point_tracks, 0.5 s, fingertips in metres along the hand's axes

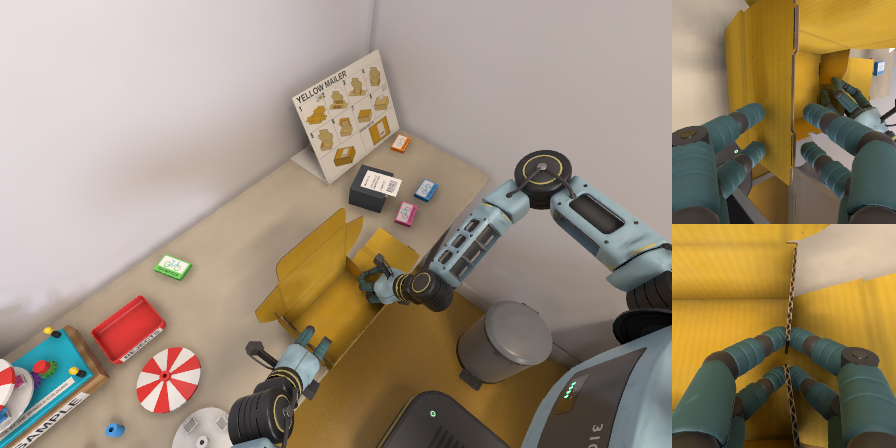R 81 154 851, -51 8 85, 67 -58 46, 0, tips 19 -3 130, 19 9 130, -19 8 131, -19 -4 130. L -49 247 654, 23 -8 97, 52 -83 -19, 29, tips 19 22 131, 19 -23 131, -19 -24 131, -19 23 131. Base. Camera 1595, 3 -60 -80
0: (396.9, 285.6, 0.748)
1: (363.5, 284.3, 0.846)
2: (368.3, 279.2, 0.855)
3 thumb: (0.019, -0.003, 0.130)
4 index: (0.019, 0.009, 0.130)
5 middle: (-0.019, 0.008, 0.131)
6 ring: (-0.019, -0.004, 0.130)
10: (288.6, 377.7, 0.538)
11: (316.9, 336.1, 0.650)
12: (304.6, 354.7, 0.659)
13 thumb: (0.019, 0.022, 0.131)
14 index: (0.019, -0.023, 0.131)
15 middle: (-0.019, -0.024, 0.131)
16 ring: (-0.019, 0.023, 0.131)
base: (0.000, 0.000, 0.000)

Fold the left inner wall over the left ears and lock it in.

0: (395.7, 285.6, 0.754)
1: (362.8, 284.6, 0.852)
2: (367.6, 279.5, 0.861)
3 thumb: (0.020, 0.016, 0.119)
4 index: (0.018, -0.023, 0.109)
5 middle: (-0.020, -0.023, 0.109)
6 ring: (-0.020, 0.026, 0.109)
10: (286.3, 364.7, 0.574)
11: (323.3, 318.2, 0.663)
12: (315.6, 333.8, 0.687)
13 thumb: (0.019, 0.023, 0.131)
15 middle: (-0.019, -0.021, 0.130)
